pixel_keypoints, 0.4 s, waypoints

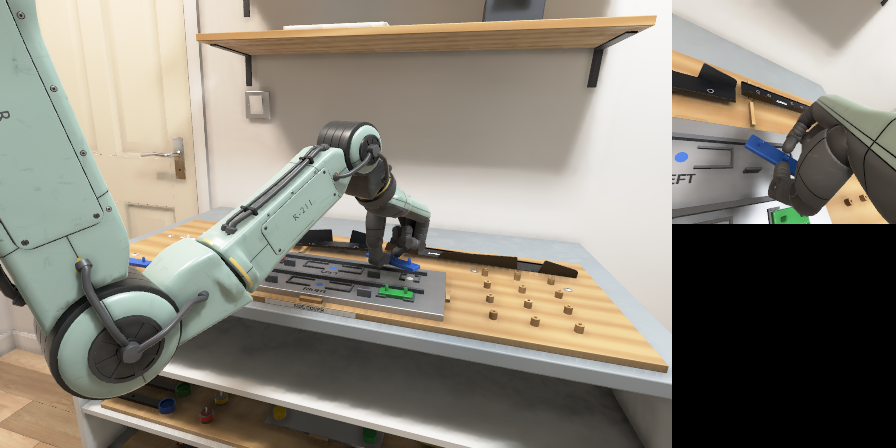R 104 68 692, 4 92 38, 74 -28 61, 7, tips 22 37 129, 24 73 130, 8 54 76, -14 52 68. Base. Camera 312, 3 -96 -27

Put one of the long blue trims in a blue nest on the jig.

R519456551514547549518541548t501505498i501496498m500499500r500500500 B500500500
